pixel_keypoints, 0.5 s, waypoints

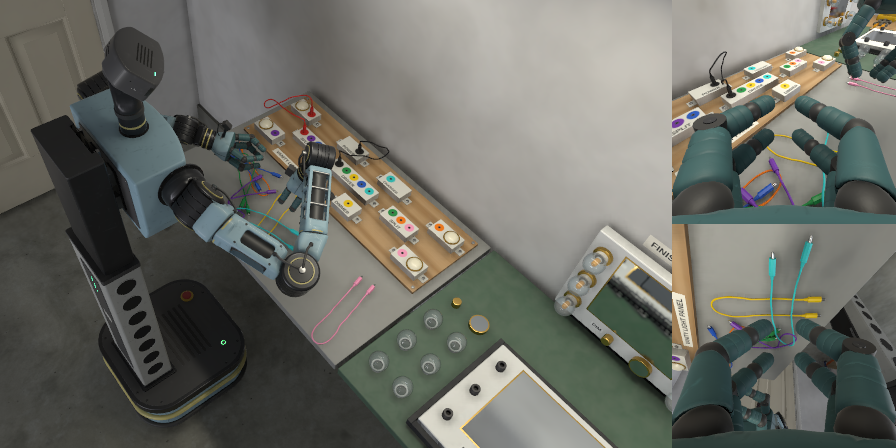R -124 -67 1727, -38 45 81, -43 69 -58, 20, tips 19 -18 131, 19 18 131, -19 18 131, -19 -18 131. L -223 -194 1811, 93 32 18, -14 78 -61, 17, tips 19 17 130, 19 -16 130, -19 -17 130, -19 16 130. Base. Camera 1500, 7 -61 -79

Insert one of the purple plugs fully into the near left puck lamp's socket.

R469429500t500500500i500500500m500500500r500500500 L385420518425435531423418533t500502501i500499501m500499501r500501501 B500500500
